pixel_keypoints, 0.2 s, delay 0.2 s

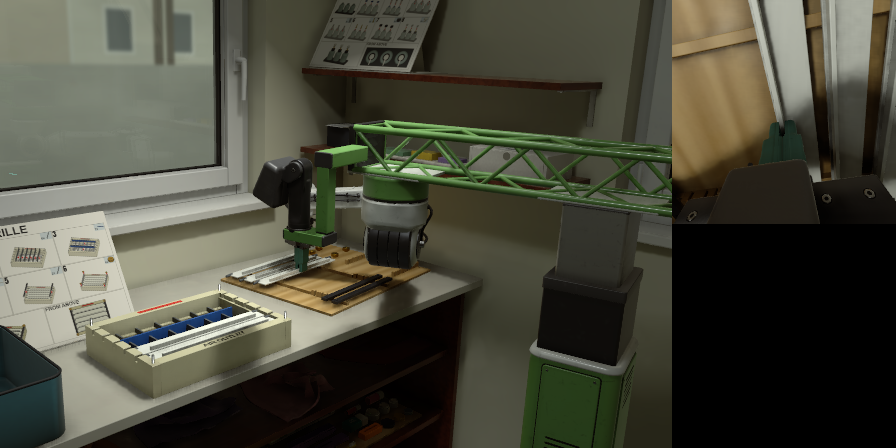R -105 131 2080, -3 97 25, -79 -17 59, 4. Base. Camera 678, 3 -97 -25

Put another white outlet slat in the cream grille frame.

R459484472461544473457542471 B500500500
